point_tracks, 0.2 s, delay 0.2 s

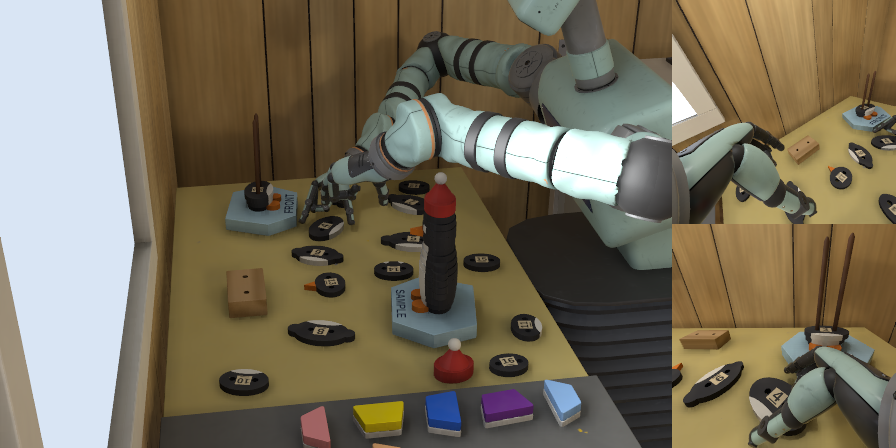R -18 -10 1754, -7 93 -35, -99 -3 11, 53, tips 13 -6 105, 13 83 106, 5 36 62. L 26 -35 1359, 5 54 84, 100 0 -5, 47, tips 13 1 105, 13 -80 106, 5 -37 62. Base. Camera 805, -2 -89 -45
0: (329.7, 157.7, 1.796)
1: (345.2, 218.2, 1.750)
2: (305.4, 217.1, 1.758)
3: (0.013, -0.006, 0.105)
4: (0.013, 0.083, 0.106)
5: (0.005, 0.036, 0.062)
10: (350.4, 146.5, 1.259)
11: (376.9, 198.3, 1.357)
12: (329.6, 198.5, 1.361)
13: (0.013, 0.001, 0.105)
14: (0.013, -0.080, 0.106)
15: (0.005, -0.037, 0.062)
base: (0.000, 0.000, 0.000)

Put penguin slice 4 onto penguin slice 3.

0: (330.2, 163.8, 1.800)
1: (340.3, 224.2, 1.755)
2: (310.6, 223.3, 1.761)
3: (0.013, 0.005, 0.105)
4: (0.013, 0.069, 0.105)
10: (350.3, 146.6, 1.259)
11: (376.7, 198.4, 1.357)
12: (329.6, 198.5, 1.361)
13: (0.013, 0.000, 0.105)
14: (0.013, -0.079, 0.105)
15: (0.005, -0.036, 0.062)
